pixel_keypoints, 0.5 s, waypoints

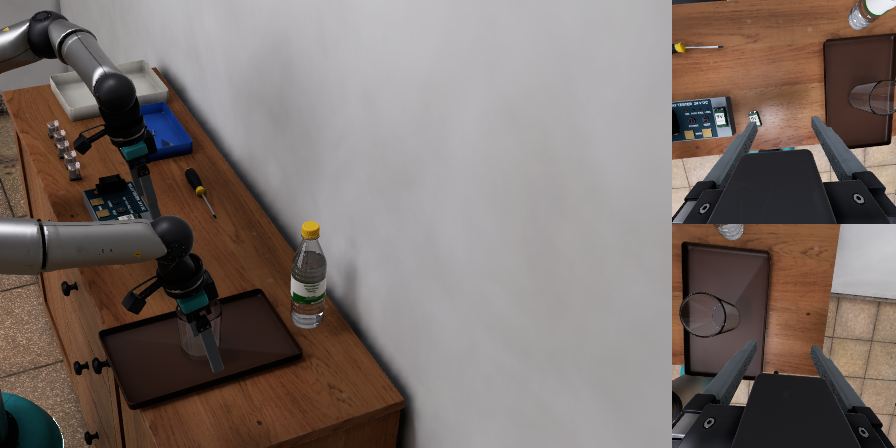R -206 193 1478, 14 75 64, 45 53 -72, 80. L -351 -43 1737, 13 80 59, 45 49 -75, 80. Camera 1160, 5 -82 -57

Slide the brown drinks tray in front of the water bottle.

R352600499360649500382711498 L296383500
